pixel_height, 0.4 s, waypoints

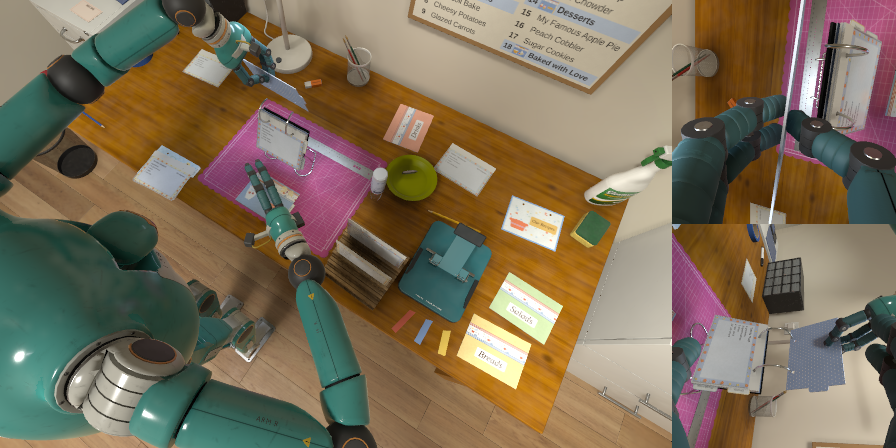R -180 664 332, -48 15 86, 2 -98 19, 120, tips 0 -69 145, 12 68 146, -12 68 146. L -179 617 614, 42 89 19, -45 38 -81, 0, tips 0 8 145, 12 -4 146, -12 -6 146. Base. Camera 948, -1 94 35, 100 1 0

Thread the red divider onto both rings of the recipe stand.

R260187283500500500501t500500500i500499500m500500500 L262080329496497499500t500486492i500514493m500510496 B500500500
